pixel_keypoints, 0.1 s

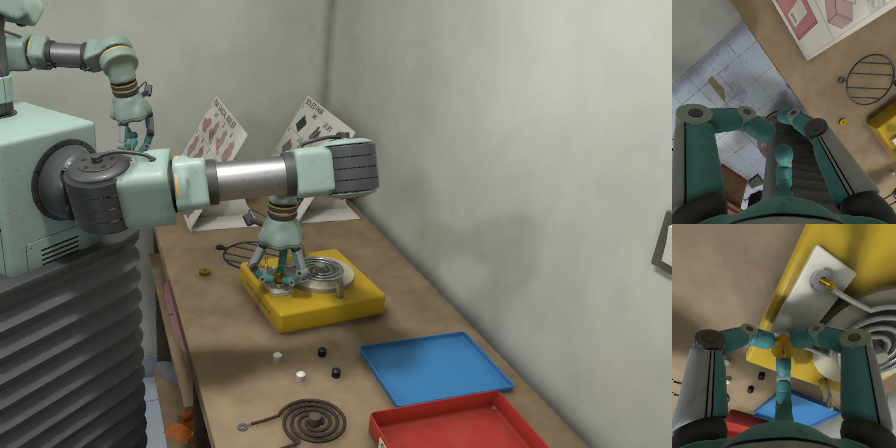R -120 120 1391, -8 91 40, 90 -10 42, 20, tips 0 -19 131, 16 8 131, -16 9 131. L -474 -182 1616, 5 80 59, 97 -19 17, 10, tips 0 -1 147, 16 -9 108, -17 -9 108. Base. Camera 756, 8 -91 -40

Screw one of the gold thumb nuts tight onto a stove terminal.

R445506500436583508448585493t500506497i490495494m508496495 L294321500t500500500i500500500m500500500 B500500500
